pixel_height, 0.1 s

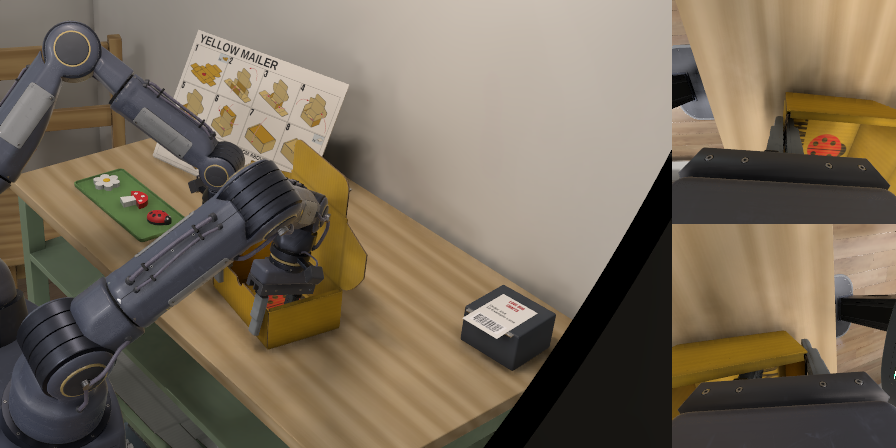R -42 1125 1521, -21 96 -19, -81 -28 -52, 49. L -136 1112 1656, 1 100 0, 85 -1 52, 3. Base. Camera 1161, 3 51 86, 100 -7 0

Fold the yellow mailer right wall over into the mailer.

R268334024494502502499 L219272046500498500498 B500500500
